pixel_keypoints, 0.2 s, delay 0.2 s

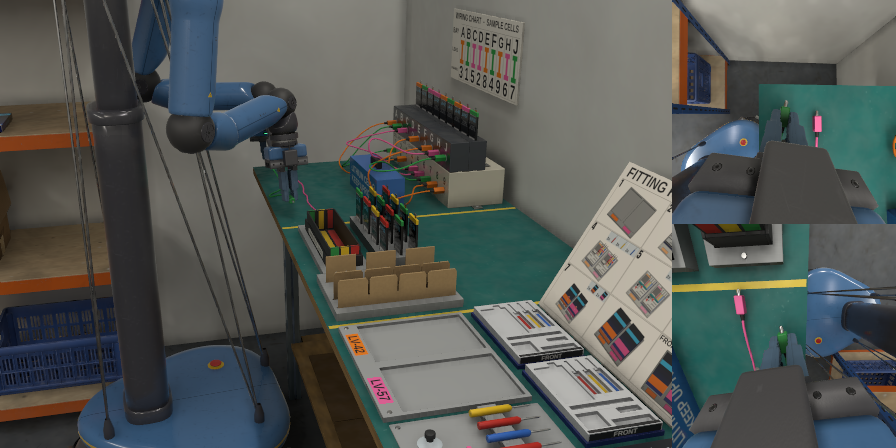R -113 -69 1815, 9 98 20, -93 15 -34, 12. L -198 -206 2167, -2 62 78, 100 -3 5, 12. Base. Camera 622, -1 -94 -35

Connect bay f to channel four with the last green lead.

R457350508470420511463423511 L438329487449375485442375488 B500500500
